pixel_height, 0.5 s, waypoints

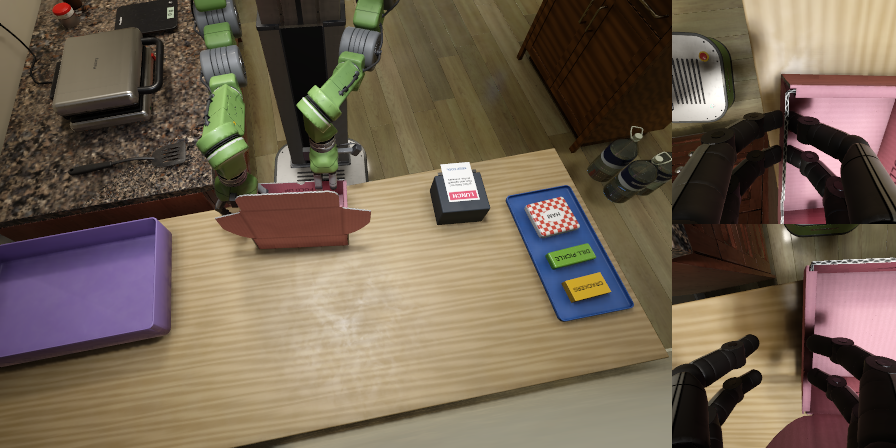R -265 810 436, -10 100 -1, 99 10 3, 41, tips 19 -29 147, 18 28 143, -18 30 147, -18 -30 146. L -62 840 523, 0 99 -11, 3 -11 -99, 0, tips 18 6 145, 18 -6 146, -18 -7 145, -18 5 146. Base. Camera 897, -4 90 43, 100 4 0

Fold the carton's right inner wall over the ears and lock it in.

R244209077500499503515t500500500i500514508m500499500r500500500 L326183055501499499500t500501500i500499501m500499500r500501500 B500501500
